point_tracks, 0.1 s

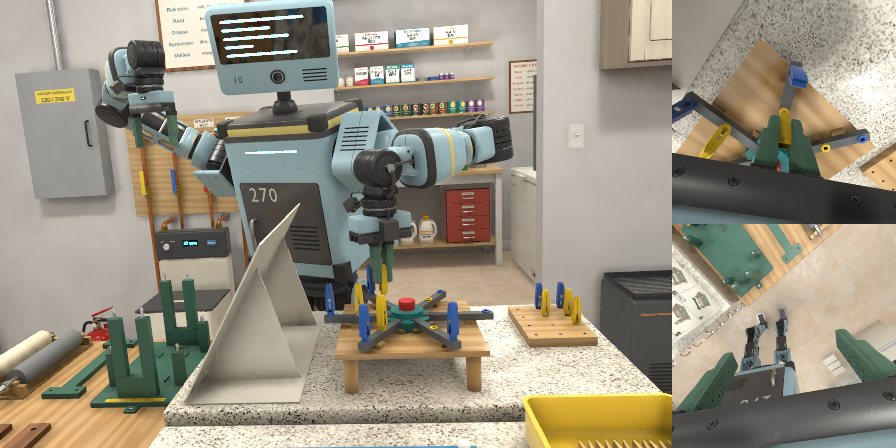R -448 -204 1360, 6 98 18, -87 -4 50, 110. L 90 100 1048, 6 98 18, 91 -13 39, 11. Base. Camera 1336, -6 -98 -18
0: (149.4, 91.6, 1.338)
1: (174.1, 140.1, 1.328)
2: (137.4, 141.9, 1.392)
10: (378.6, 213.5, 1.027)
11: (388.8, 273.7, 1.054)
12: (374.4, 276.4, 1.042)
base: (0.000, 0.000, 0.000)

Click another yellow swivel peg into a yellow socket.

10: (378.8, 217.7, 1.029)
11: (386.5, 278.2, 1.054)
12: (377.2, 280.0, 1.046)
